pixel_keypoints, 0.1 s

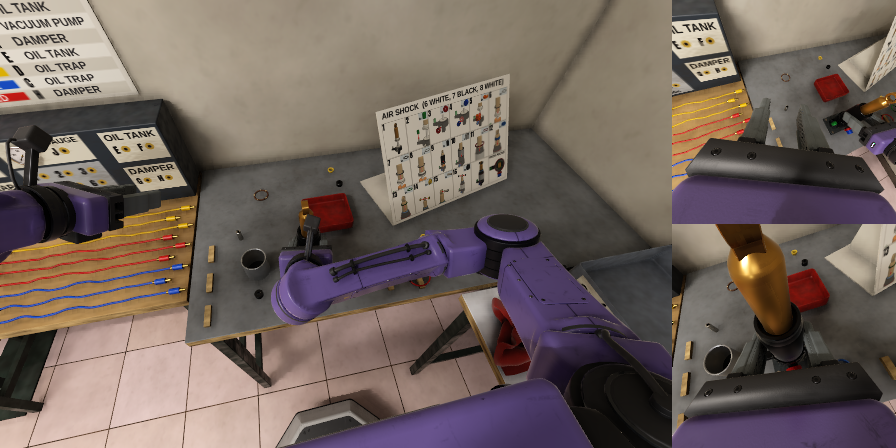R -57 43 640, -3 -30 95, 100 -4 2, 51. L -325 -46 489, 23 -23 94, 96 24 -18, 39. Base. Camera 652, 0 -60 -80

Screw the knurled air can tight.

R459561504460523507487529497 L227477503321463502291451502 B500500500
